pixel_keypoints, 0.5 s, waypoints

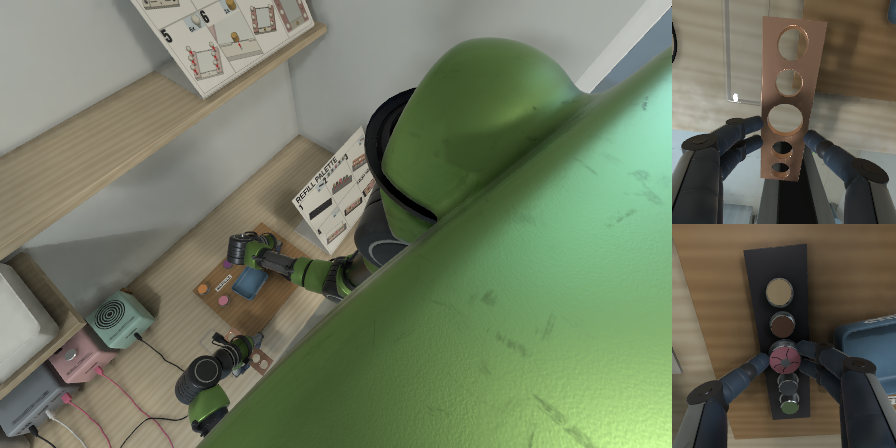R -241 130 988, -1 48 88, -57 72 -40, 30, tips 0 -25 145, 12 22 147, -12 23 147. L -259 396 791, 0 48 88, 57 -72 39, 42, tips 0 30 145, 12 -30 146, -12 -30 146. Base. Camera 969, 0 -47 -88

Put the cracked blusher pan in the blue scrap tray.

R428526482439542480432552487t500510497i500494498m500493498 L402689500421681496409703503t500468487i500527491m500528490 B500500500
